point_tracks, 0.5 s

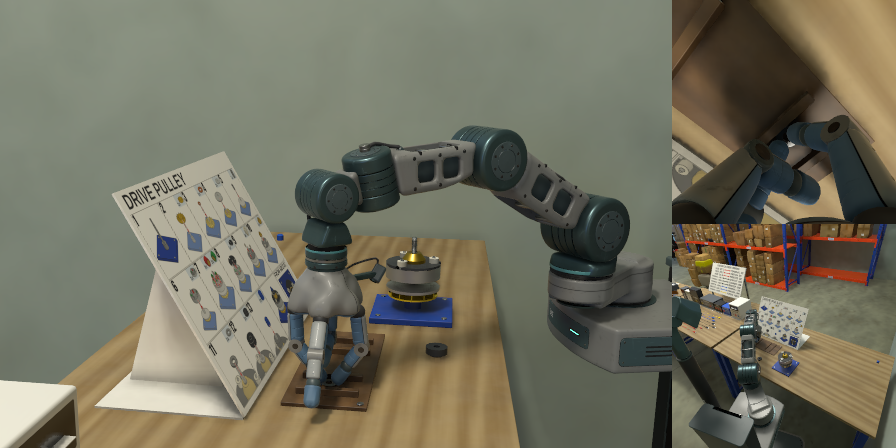R -15 216 1152, -1 98 21, -14 20 -97, 69, tips 0 29 121, 18 0 158, 0 116 144, -7 0 157. Base. Camera 473, 1 -98 -21
0: (325.0, 291.9, 1.128)
1: (329.1, 359.6, 1.196)
2: (319.5, 383.1, 1.109)
3: (0.000, 0.029, 0.121)
4: (0.018, 0.000, 0.158)
5: (0.000, 0.116, 0.144)
6: (-0.007, 0.000, 0.157)
base: (0.000, 0.000, 0.000)

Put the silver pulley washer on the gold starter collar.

0: (325.3, 290.2, 1.127)
1: (329.4, 358.0, 1.195)
2: (319.8, 381.4, 1.109)
3: (0.000, 0.028, 0.121)
4: (0.010, 0.000, 0.156)
6: (0.001, 0.000, 0.155)
